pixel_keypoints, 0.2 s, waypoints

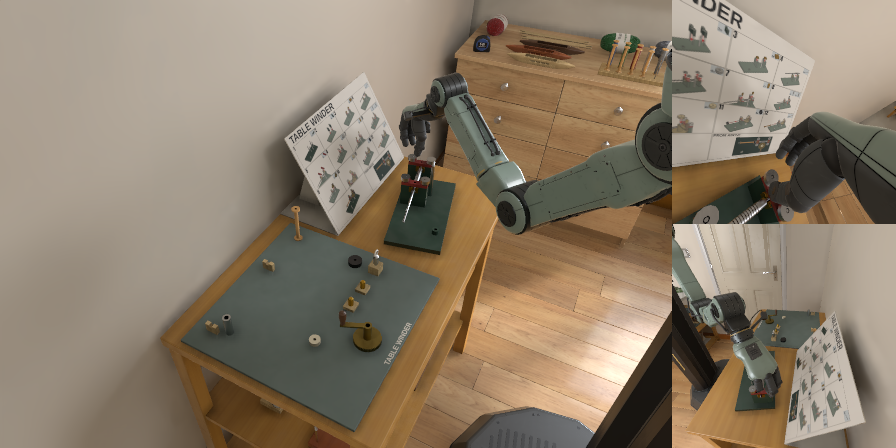R 219 -223 1498, 2 74 67, -30 -63 71, 37, tips 19 28 148, 31 83 150, 8 85 150, -13 49 75. Base. Camera 976, -2 -75 -66

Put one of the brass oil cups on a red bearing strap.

R579322496580386498573372494t500501500i500500500m501499500r500499504 B500500500
